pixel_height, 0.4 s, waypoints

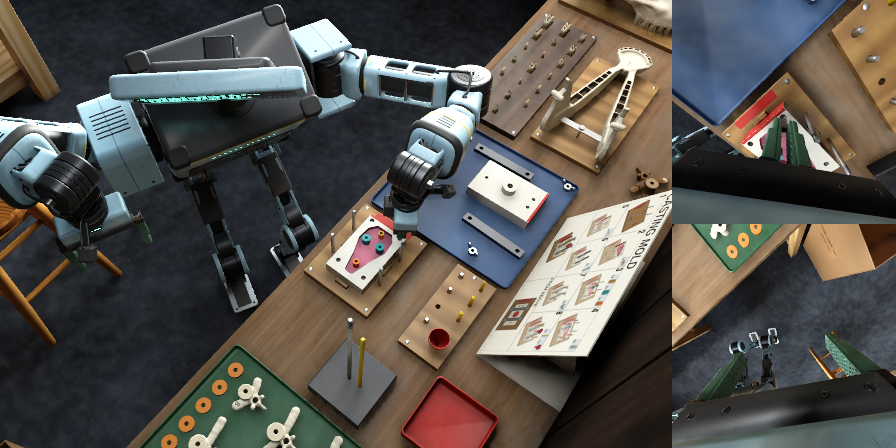R -411 922 510, 0 100 0, -89 0 -45, 110. L 128 1114 659, 0 100 0, -7 0 -100, 9. Base. Camera 1201, -1 85 52, 100 1 0

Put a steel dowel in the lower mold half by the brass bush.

R113249279 L400230082500500500491 B500500500
